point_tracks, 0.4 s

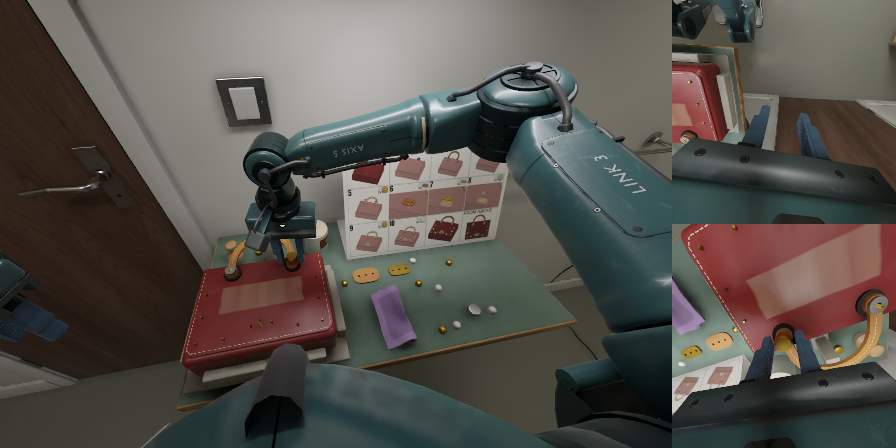R -90 64 468, 0 73 68, -100 3 -3, 30. L -393 138 305, -1 73 69, -100 1 -2, 39. Base. Head -10 43. Camera 481, 0 -73 -68
0: (280.1, 208.6, 0.386)
1: (302.4, 254.7, 0.469)
2: (277.3, 255.5, 0.467)
10: (-78.6, 276.3, 0.222)
11: (9.5, 329.4, 0.304)
12: (55.6, 328.7, 0.305)
base: (0.000, 0.000, 0.000)
head: (-0.176, 0.751)

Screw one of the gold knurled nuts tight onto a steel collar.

0: (280.2, 208.5, 0.386)
1: (298.2, 247.2, 0.483)
2: (280.8, 263.1, 0.453)
10: (-78.7, 276.4, 0.222)
11: (9.4, 329.5, 0.304)
12: (55.6, 328.8, 0.305)
